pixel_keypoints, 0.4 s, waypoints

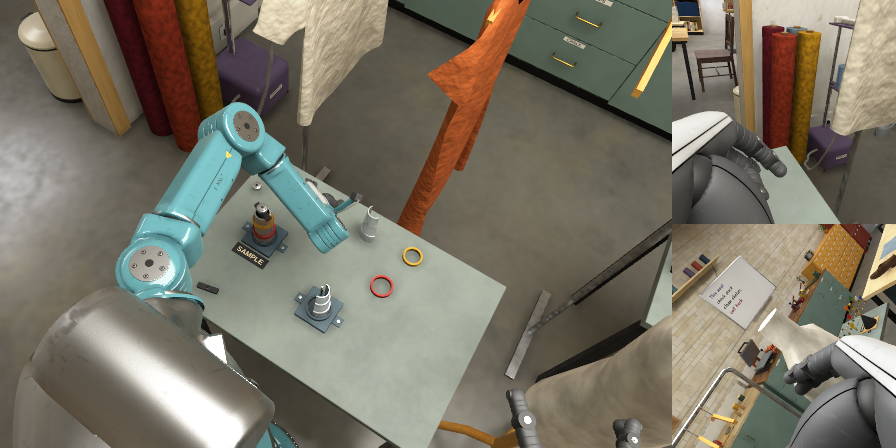R 225 184 495, 20 -85 49, 95 29 11, 96, tips 15 -12 123, 21 106 124, 4 106 125. L -23 -74 1268, 36 -11 93, 79 56 -24, 45, tips 15 -6 124, 15 -88 125, 6 -44 74. Base. Camera 1247, 8 -48 -87

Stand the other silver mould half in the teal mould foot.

L498465520535490498522454509t500499500i500500500m500500500 B500500500
